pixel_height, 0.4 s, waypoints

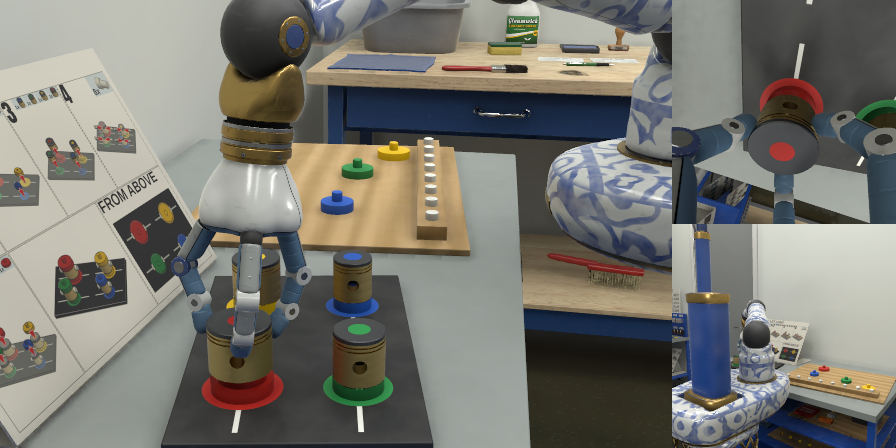R -83 325 637, -11 99 -13, 93 5 -37, 51, tips 0 -34 146, 30 17 146, -29 16 146. Base. Camera 399, 0 34 94, 100 0 0

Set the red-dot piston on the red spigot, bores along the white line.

R239335064500500500485t500514496i484488494m515489494 B500500500
